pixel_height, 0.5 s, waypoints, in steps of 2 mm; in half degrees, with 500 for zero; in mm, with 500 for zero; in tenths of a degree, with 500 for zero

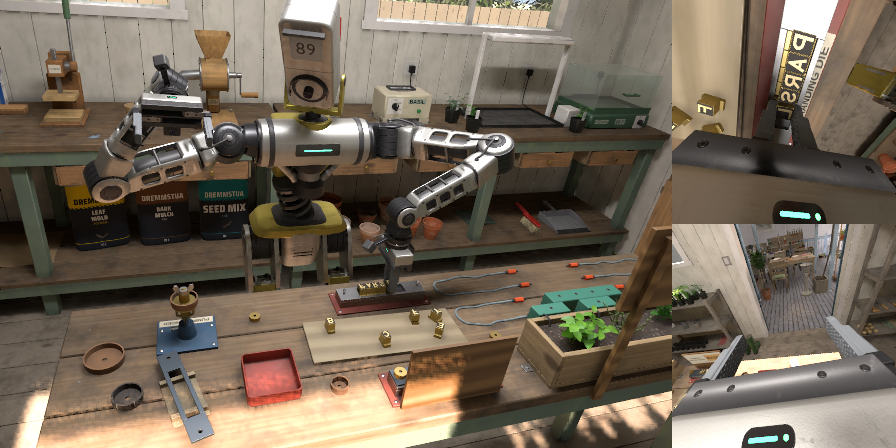R -266 320 855, 30 21 -93, -94 -8 -32, 110. L 206 745 1049, 0 100 0, -28 0 96, 21. Base. Camera 1616, 4 48 87, 100 -9 0

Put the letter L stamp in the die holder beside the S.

R174137648 L388283434500500500515 B500500500
